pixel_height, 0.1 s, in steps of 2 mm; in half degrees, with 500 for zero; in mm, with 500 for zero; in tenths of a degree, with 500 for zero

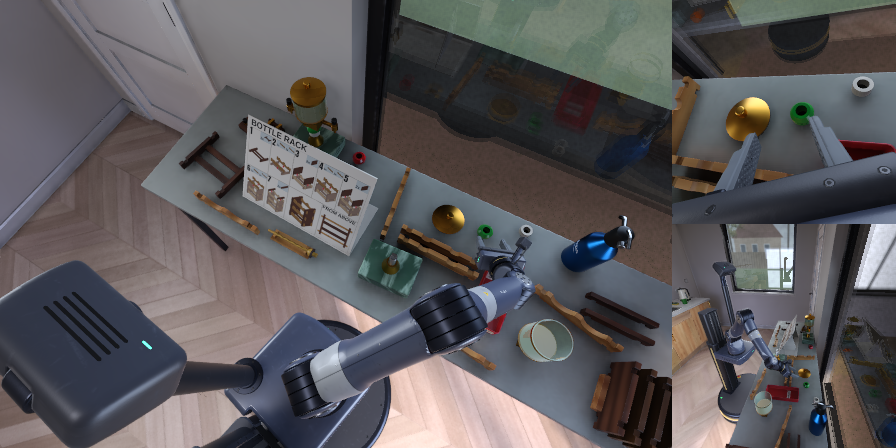R 402 994 343, 11 65 75, 99 2 -16, 56. Base. Camera 1934, -4 92 38, 100 4 0

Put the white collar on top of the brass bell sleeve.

R505236464499515499500
